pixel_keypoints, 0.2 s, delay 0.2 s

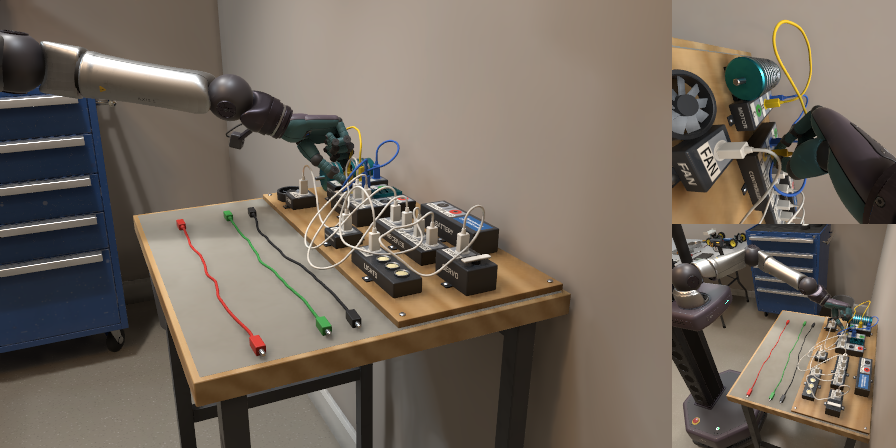R 15 -87 1110, 59 81 -7, 68 -44 59, 0, tips 13 35 125, 16 57 127, 6 44 66, -10 42 59, -22 41 53. Base. Camera 1190, -2 -94 -34

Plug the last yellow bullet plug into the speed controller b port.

R469348500506431502512426499t503510497i501490497m500500499r500500500l500500500 B500500500
